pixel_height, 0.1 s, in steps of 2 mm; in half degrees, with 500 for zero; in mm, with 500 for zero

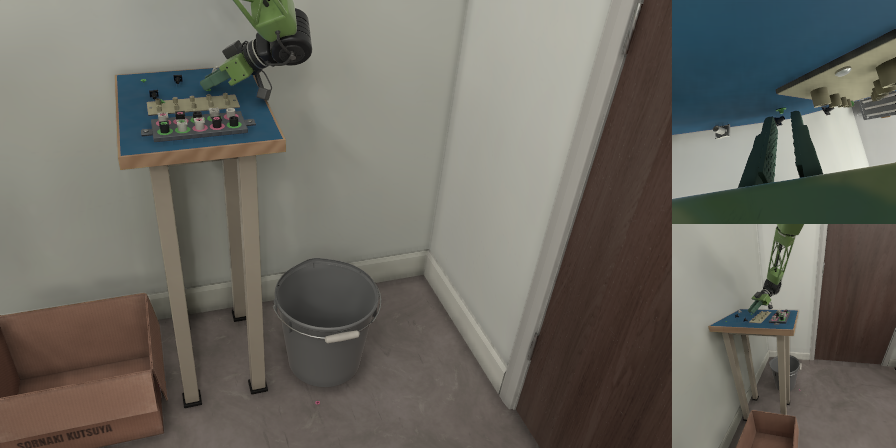R -276 588 1351, -82 55 19, -23 0 -97, 19. Camera 1401, 2 58 81, 100 -4 0

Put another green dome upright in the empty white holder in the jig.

R204085404
